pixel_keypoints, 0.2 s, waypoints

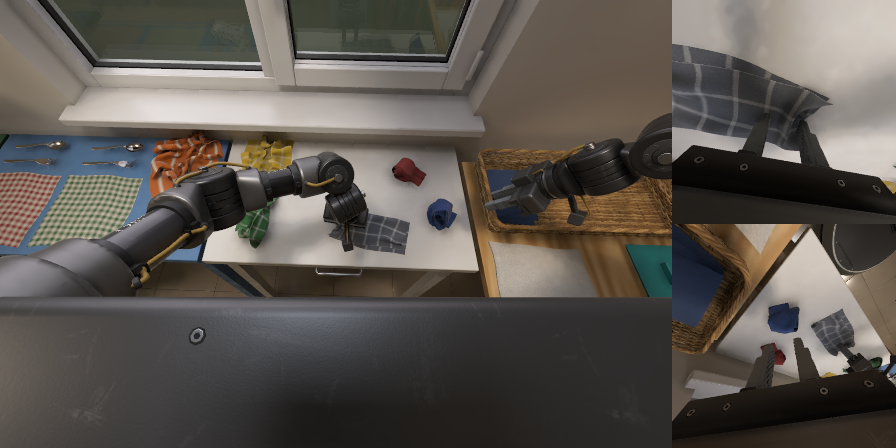R 378 -56 649, -33 18 93, -60 72 -35, 28. L 30 -3 805, 4 20 98, -98 -17 7, 37. Base. Head 0 64. Camera 1539, 0 -44 -90

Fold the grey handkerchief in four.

R709440501 L510483503502496502518500503 B500500500
